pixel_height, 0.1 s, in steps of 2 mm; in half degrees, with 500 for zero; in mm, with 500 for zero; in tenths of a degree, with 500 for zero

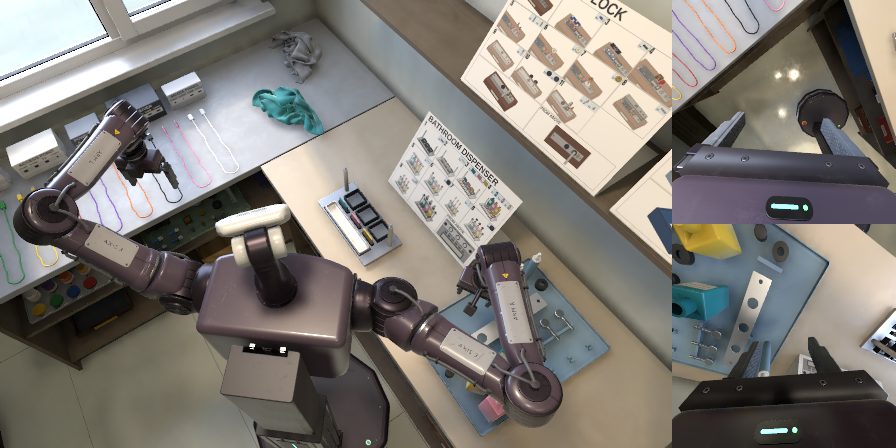R 293 1218 497, 0 99 11, -88 -6 47, 68. L -563 1037 777, 0 100 0, 99 0 -13, 110. Base. Camera 2190, -5 86 52, 100 6 0

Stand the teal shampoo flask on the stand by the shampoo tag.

R492311486494514501500 L153181576500500500500 B500500500
